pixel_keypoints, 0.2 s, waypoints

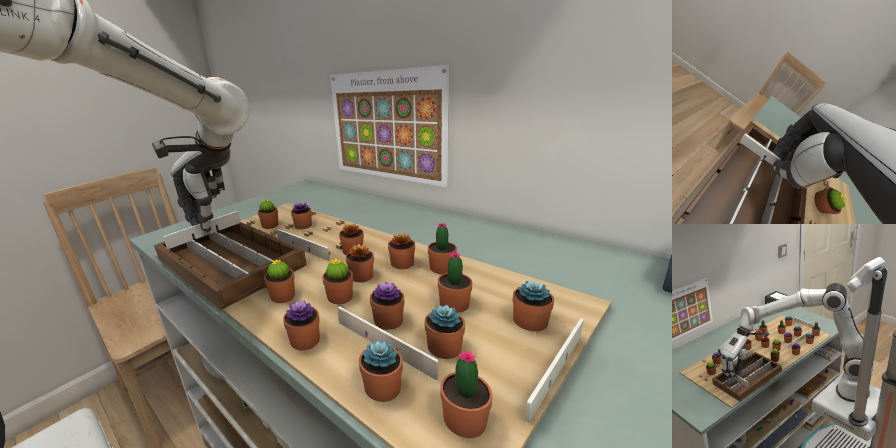R -298 -5 839, 5 90 44, -70 -28 65, 0, tips 22 56 176, 33 77 178, 9 75 178, -14 60 79, -31 60 72. Base. Camera 375, -10 -92 -39

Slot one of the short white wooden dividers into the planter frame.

R356419501369497501365494501t502513495i499494498m499493497r500500500l501500500 B500500500
